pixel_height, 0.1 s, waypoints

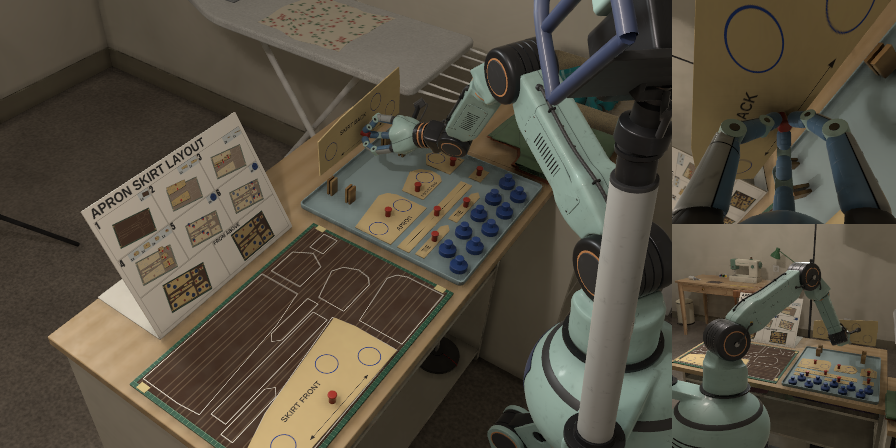R 84 1002 1448, -75 36 55, 29 93 -22, 11, tips 0 -12 146, 12 7 146, -13 8 146. Base. Camera 1126, 0 67 74, 100 0 0

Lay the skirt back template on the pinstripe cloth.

R367129140499500499489t500515492i482489488m518488488 B500500500
